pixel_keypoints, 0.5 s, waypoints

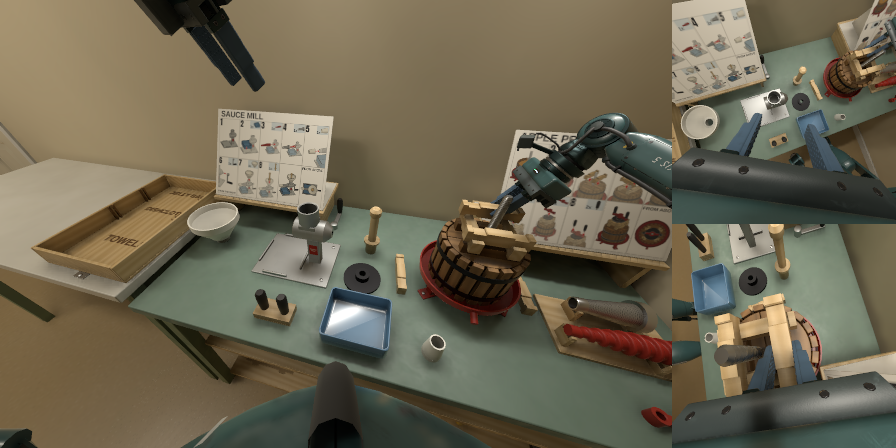R 382 -34 535, -48 59 65, 26 -61 74, 23. L -137 -214 326, 35 44 82, 70 46 -55, 60. Base. Head 0 40. Camera 564, 0 -77 -64

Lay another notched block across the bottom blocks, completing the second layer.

R708433523655489537653482504 L324122500 B500500500 E499500
